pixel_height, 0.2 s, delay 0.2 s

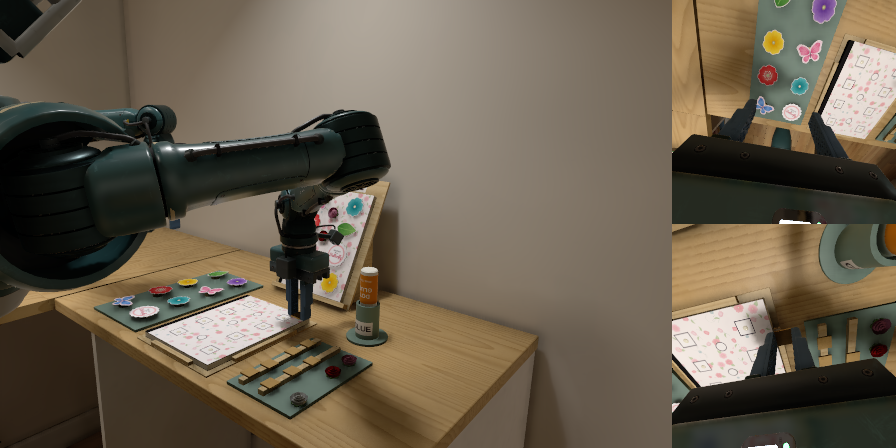R -63 374 870, 0 100 0, 78 0 -63, 21. L -363 237 1021, 0 100 0, 77 0 -63, 72. Base. Camera 419, 0 23 97, 100 -2 0

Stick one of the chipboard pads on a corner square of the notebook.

R283306033500500500497 L163219182 B500500500
